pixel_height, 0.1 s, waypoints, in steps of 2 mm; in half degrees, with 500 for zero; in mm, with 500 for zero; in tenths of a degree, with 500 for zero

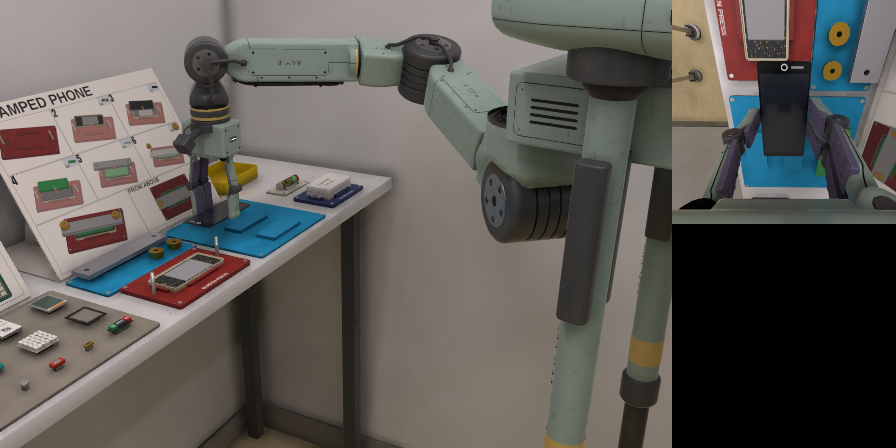R -209 429 1173, 0 100 0, -88 0 47, 53. Base. Camera 1332, -1 37 93, 100 2 0

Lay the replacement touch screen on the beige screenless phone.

R197220450500500500494 B500500500
